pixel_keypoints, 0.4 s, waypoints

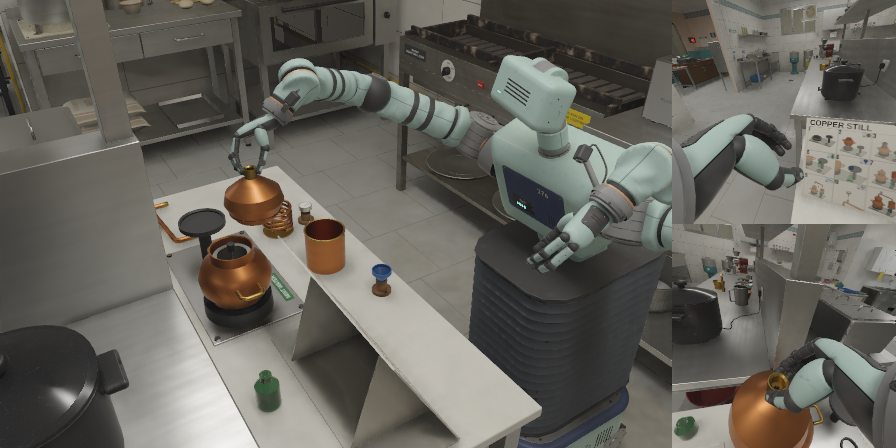R -172 -109 1180, -1 100 -4, -100 0 9, 20, tips 12 22 104, 18 53 105, 3 54 105. L 312 47 922, -56 51 65, 43 -50 75, 27, tips 12 -20 104, 17 -59 105, 3 -60 105. Base. Camera 927, -3 -84 -54

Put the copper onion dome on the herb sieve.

R394364554393449555382448557t502515496i500490497m500495499 L764484500t499500500m500500500 B500500500
